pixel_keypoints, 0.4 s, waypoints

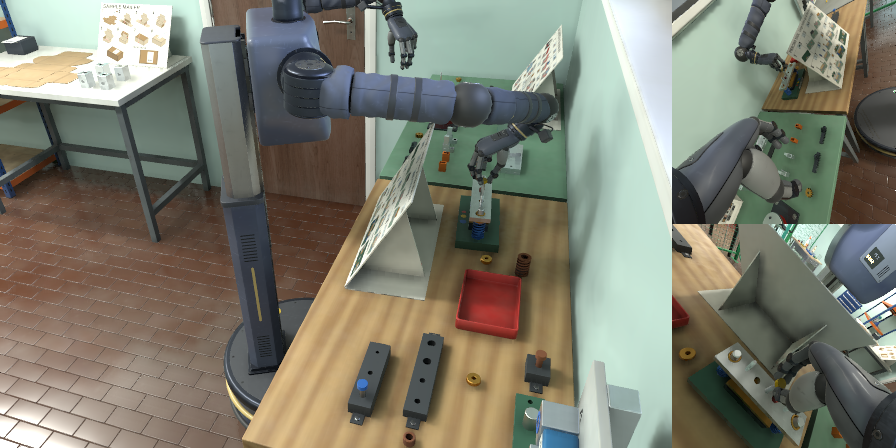R 390 -119 1433, -5 81 58, -100 -3 -4, 9, tips 15 35 125, 24 58 126, 7 60 125, -10 43 56, -22 42 51. L 204 -528 1786, 4 83 56, -46 -49 74, 57, tips 15 -11 124, 24 -82 125, 6 -83 126, -10 -40 66, -21 -40 59. Base. Camera 1672, -4 -83 -56

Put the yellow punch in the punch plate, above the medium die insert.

R654375508649437506643437506t501510497i499494498m500495498r500500500l500500500 L562201500556254498567261502t500500500i500500500m500500500r500500500l500500500 B500500500
